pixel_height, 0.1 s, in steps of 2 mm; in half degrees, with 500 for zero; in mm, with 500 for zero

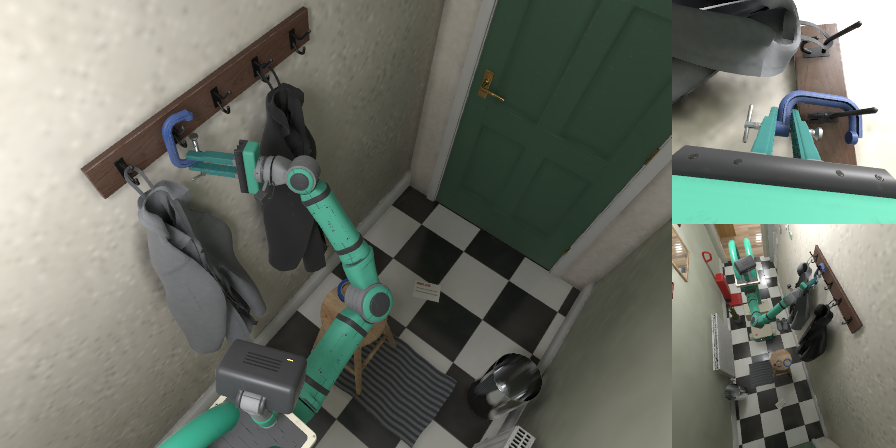R -355 890 715, -99 1 17, 3 -98 21, 22. Camera 2482, -1 86 51, 100 1 0

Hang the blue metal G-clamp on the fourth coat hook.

R191160792504500505478
